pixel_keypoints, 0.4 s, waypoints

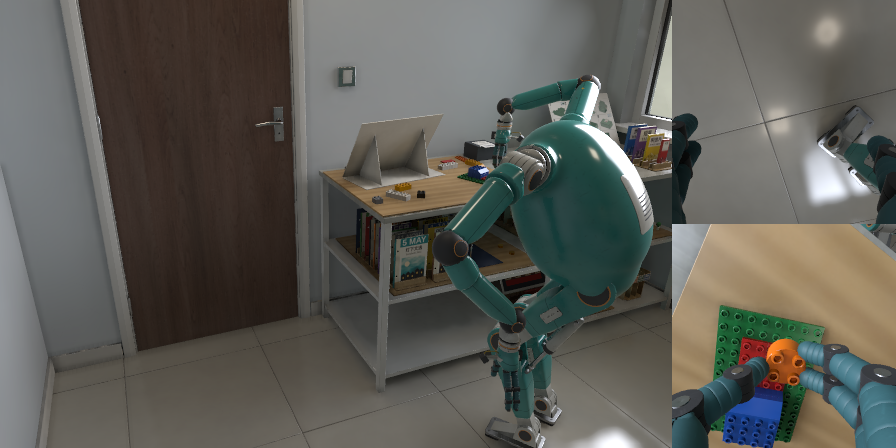R 680 -249 2206, 1 93 37, -53 32 -78, 22, tips 0 -20 145, 12 19 147, -12 19 146. L 493 486 1573, 0 92 39, -8 -38 92, 126, tips 0 75 145, 12 -74 147, -12 -74 147. Base. Camera 1480, 0 -93 -38

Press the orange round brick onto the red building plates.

R661367510659408507657410512t500527487i500478491m500479491 L669693500 B500500500
